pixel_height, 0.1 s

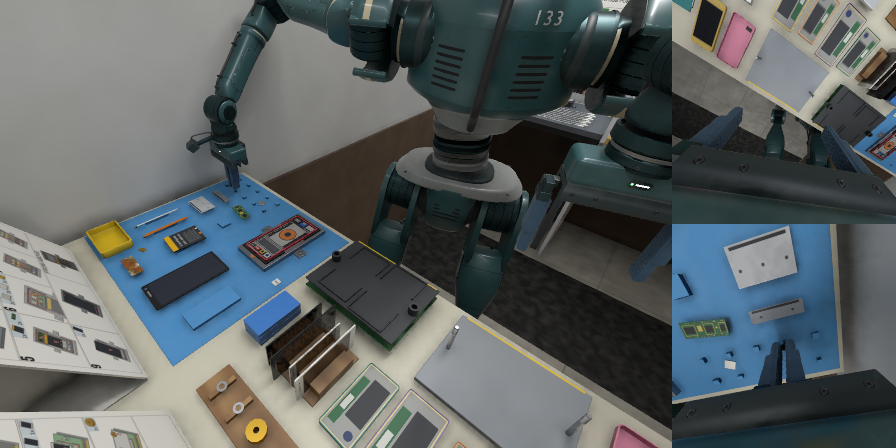R -275 501 805, 0 100 0, -71 0 70, 7. L 296 260 283, 0 100 0, -92 0 40, 110. Base. Camera 532, 2 62 78, 100 -3 0

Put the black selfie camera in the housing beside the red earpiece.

R233181049500500500499 L579252272 B500500500
